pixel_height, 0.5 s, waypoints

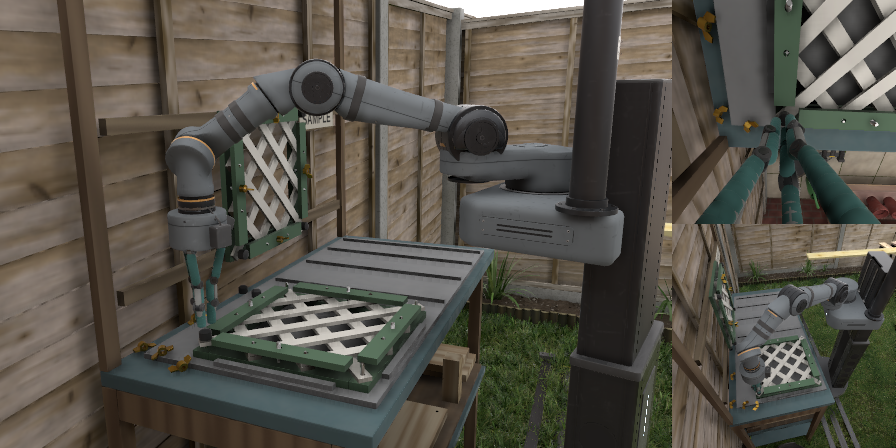R -245 392 971, 0 100 0, 94 0 35, 10. Base. Camera 476, 0 22 98, 100 1 0

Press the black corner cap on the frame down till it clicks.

R205328062500500500500 B500500500
